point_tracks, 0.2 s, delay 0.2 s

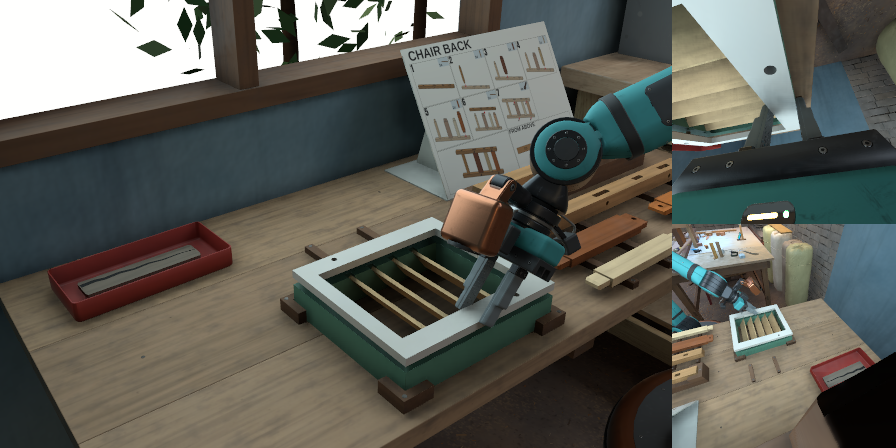R 181 109 874, -48 87 6, 59 37 -72, 31. Camera 575, -2 -89 -46
0: (522.9, 226.3, 0.867)
1: (461.9, 299.1, 0.893)
2: (491.5, 317.6, 0.856)

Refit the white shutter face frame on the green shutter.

0: (522.0, 232.9, 0.872)
1: (470.2, 310.7, 0.886)
2: (481.6, 318.0, 0.872)
